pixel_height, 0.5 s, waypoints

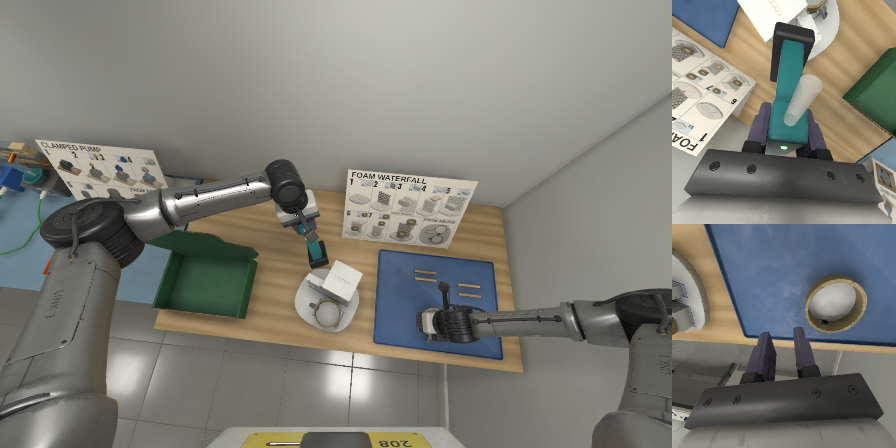R 275 847 6, -18 98 6, 98 18 -1, 25. L -82 642 248, 16 97 -18, -95 10 -29, 32. Base. Head 0 69. Camera 982, 0 93 36, 100 0 0

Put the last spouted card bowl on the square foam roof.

R426320081493503480500 L305214298510483511468 B500500500
